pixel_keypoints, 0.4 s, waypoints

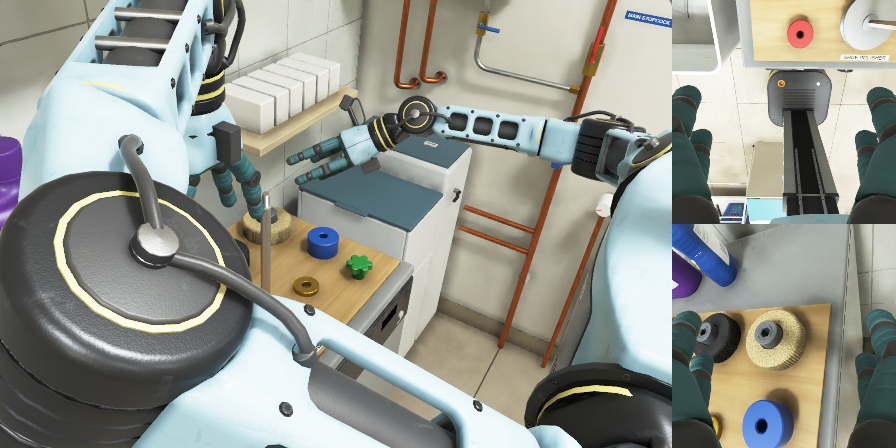R -48 -103 1102, -88 37 31, 28 -13 95, 112, tips 19 -66 131, 19 66 131, -19 66 131, -19 -66 131. L -132 7 576, -7 82 57, 51 -46 73, 112, tips 19 66 131, 19 -66 131, -19 -66 131, -19 66 131. Base. Camera 678, 7 -82 -57

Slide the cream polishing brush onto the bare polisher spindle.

R500408486437474489445418475t500500500i500500500m500500500r500500500 L355338500406465500313560500 B500500500
